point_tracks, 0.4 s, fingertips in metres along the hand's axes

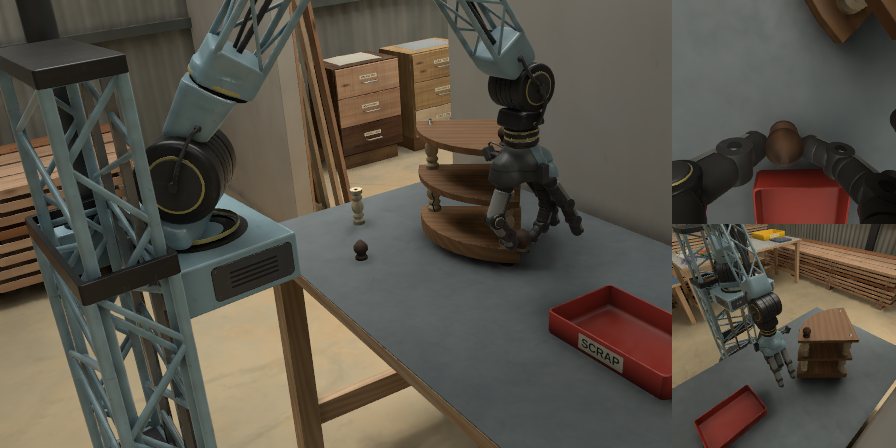R 341 20 1279, 11 91 40, 91 -26 33, 24, tips 0 -25 175, 30 96 176, 0 23 178, -30 99 175. Base. Camera 684, -10 -91 -39
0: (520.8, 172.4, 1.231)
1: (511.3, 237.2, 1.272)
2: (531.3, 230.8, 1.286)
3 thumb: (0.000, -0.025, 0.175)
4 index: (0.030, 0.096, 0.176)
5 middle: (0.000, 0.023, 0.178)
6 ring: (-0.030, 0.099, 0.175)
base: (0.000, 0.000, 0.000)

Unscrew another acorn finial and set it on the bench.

0: (515.3, 220.2, 1.250)
1: (509.5, 281.1, 1.294)
2: (523.8, 277.3, 1.301)
3 thumb: (0.000, -0.007, 0.168)
5 middle: (0.000, -0.005, 0.166)
